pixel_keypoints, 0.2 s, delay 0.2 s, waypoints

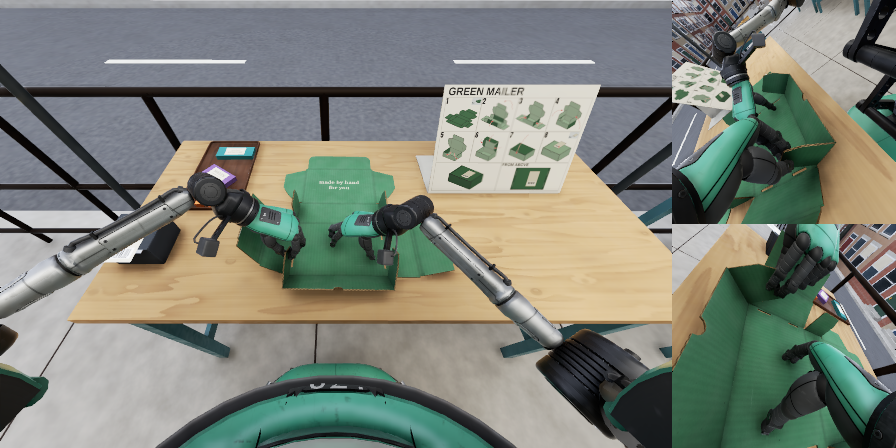R 43 64 623, -1 58 81, -91 -35 23, 95, tips 14 -8 124, 24 100 126, 5 105 124, -10 42 58, -22 41 53. L -111 66 548, 1 60 80, -100 4 -2, 0, tips 15 -40 124, 23 -53 125, 6 -54 126, -10 -40 60, -21 -40 54. Base. Head 0 49. Camera 552, 0 -60 -80

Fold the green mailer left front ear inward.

R519500517535550514498529511t501502501i500502500m502497501r500499503l501499503 L446481603449534569459534569t501488495i499504498m500508496r500499497l500500499 B500500500
